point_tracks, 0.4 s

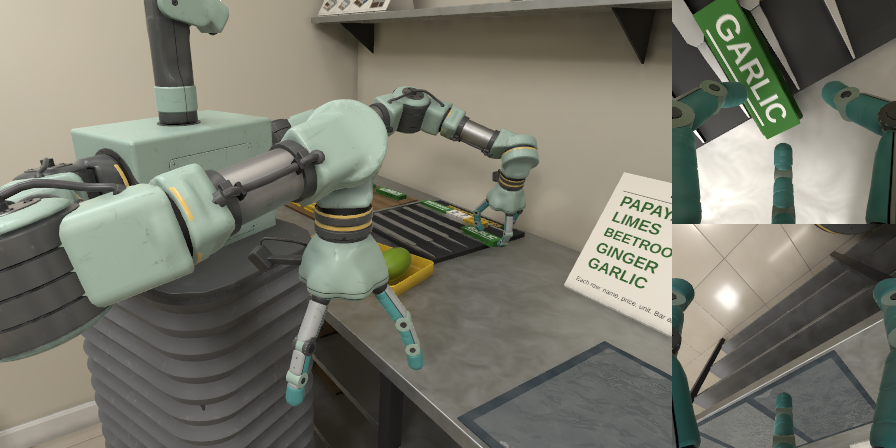R 8 148 552, 0 93 36, 60 -29 75, 142, tips 0 -82 147, 71 41 147, -71 41 147. L 422 20 1263, -1 77 63, 85 -32 41, 67, tips 0 42 147, 36 -21 147, -35 -21 146. Base. Camera 523, 0 -93 -36
0: (342.2, 256.8, 0.509)
1: (295.0, 390.6, 0.491)
2: (379.4, 320.7, 0.612)
3: (0.000, -0.082, 0.147)
4: (0.071, 0.041, 0.147)
5: (-0.071, 0.041, 0.147)
10: (506.7, 193.5, 1.187)
11: (507.8, 225.2, 1.281)
12: (483.9, 236.2, 1.245)
13: (0.000, 0.042, 0.147)
14: (0.036, -0.021, 0.147)
15: (-0.035, -0.021, 0.146)
base: (0.000, 0.000, 0.000)

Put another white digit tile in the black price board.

0: (341.7, 256.3, 0.509)
1: (294.6, 390.0, 0.492)
2: (379.0, 320.2, 0.613)
10: (490.5, 187.2, 1.241)
11: (493.0, 218.1, 1.335)
12: (469.6, 228.6, 1.299)
13: (0.000, 0.043, 0.147)
15: (-0.036, -0.021, 0.146)
base: (0.000, 0.000, -0.001)
